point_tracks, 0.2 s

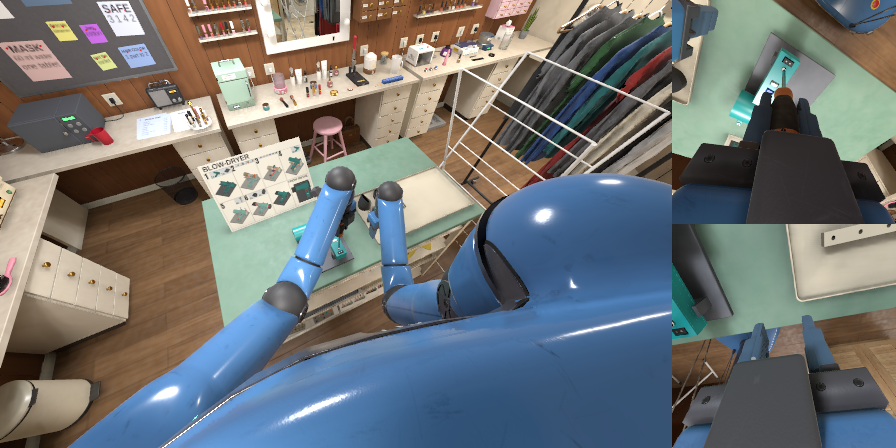R 163 31 868, 0 56 83, 91 -35 23, 42. L 13 16 754, 0 56 83, -70 59 -40, 30. Base. Camera 860, 0 -56 -83
0: (382.5, 212.5, 0.768)
1: (370.0, 233.8, 0.861)
2: (383.9, 228.0, 0.875)
10: (339.3, 205.6, 0.654)
11: (333.5, 232.2, 0.744)
12: (343.8, 223.3, 0.764)
base: (0.000, 0.000, 0.000)

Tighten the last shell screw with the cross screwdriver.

0: (382.4, 212.5, 0.768)
1: (370.0, 233.8, 0.861)
2: (383.9, 228.0, 0.876)
10: (339.4, 205.3, 0.655)
11: (338.0, 229.9, 0.749)
12: (339.7, 225.1, 0.760)
